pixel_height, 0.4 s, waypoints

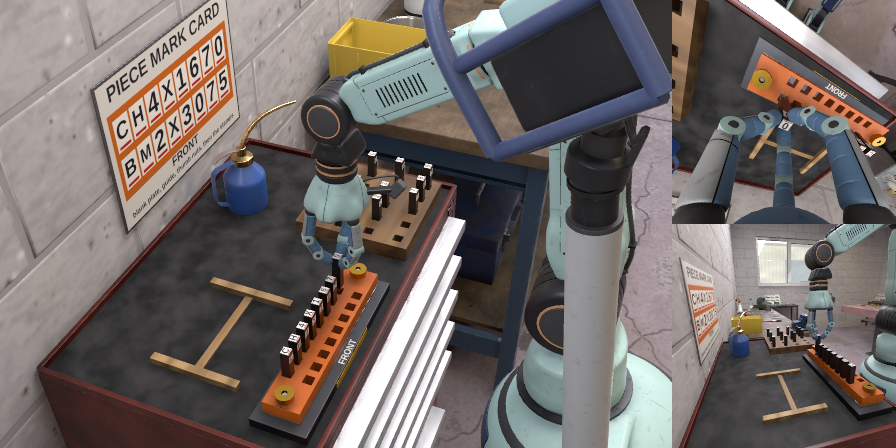R -15 812 911, -1 100 -5, -39 -5 -92, 11, tips 0 -12 146, 13 7 147, -12 7 147. Base. Camera 933, -1 64 77, 100 2 0

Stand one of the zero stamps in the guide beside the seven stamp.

R337264100499500500489t500501500i489498495m512497494
